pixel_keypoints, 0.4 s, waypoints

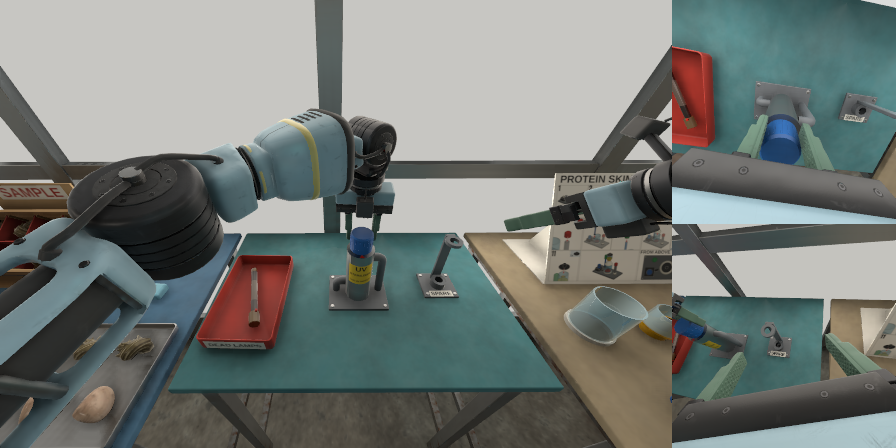R 352 -11 387, -22 19 96, 95 -19 26, 110. L 58 22 509, 1 78 62, 100 4 -7, 45. Base. Head 2 36. Camera 506, 0 -81 -59

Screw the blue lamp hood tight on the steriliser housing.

R814457476676501483730479484 L530442486532514487523510493 B500499499
